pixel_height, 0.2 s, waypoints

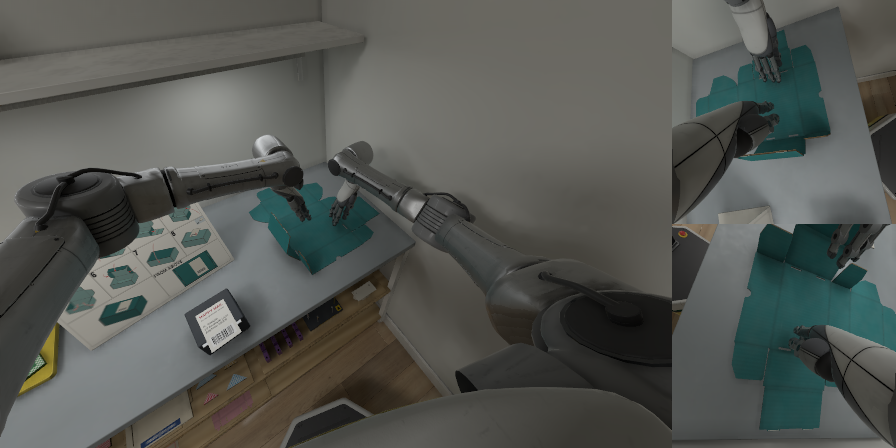R 87 651 649, 52 85 11, -83 53 -16, 33, tips 30 105 101, 29 152 109, 4 156 120, -19 157 105. L -146 552 481, -26 83 -49, -41 -56 -72, 38, tips 30 -105 101, 28 -152 108, 4 -165 110, -19 -157 105. Base. Head -19 48. Camera 718, 0 74 67, 100 0 0

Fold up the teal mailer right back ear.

R362211058500500498503i500503497m501507493r500500500 L293234120501500500501t500500500i500497496m500500500r500500500 B500500500
